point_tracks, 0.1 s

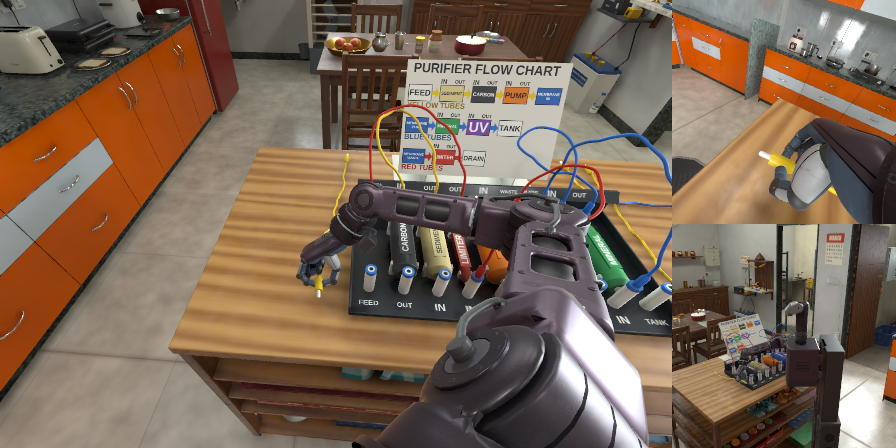R -35 124 615, 0 92 39, -100 -1 2, 3, tips 15 28 90, 15 48 91, 5 38 53, -8 36 47, -18 35 43. Base. Head -41 46. Camera 609, 0 -70 -72
0: (315.9, 230.3, 0.568)
1: (323.1, 285.6, 0.614)
2: (311.5, 285.4, 0.615)
3: (0.015, 0.028, 0.090)
4: (0.015, 0.048, 0.091)
5: (0.005, 0.038, 0.053)
6: (-0.008, 0.036, 0.047)
7: (-0.018, 0.035, 0.043)
base: (0.000, 0.000, 0.000)
head: (-0.712, 0.798)

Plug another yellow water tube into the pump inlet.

0: (314.0, 218.2, 0.537)
1: (318.9, 272.7, 0.597)
2: (308.5, 272.9, 0.596)
3: (0.017, 0.047, 0.079)
4: (0.020, 0.030, 0.078)
5: (0.005, 0.037, 0.053)
7: (-0.018, 0.035, 0.042)
head: (-0.711, 0.798)
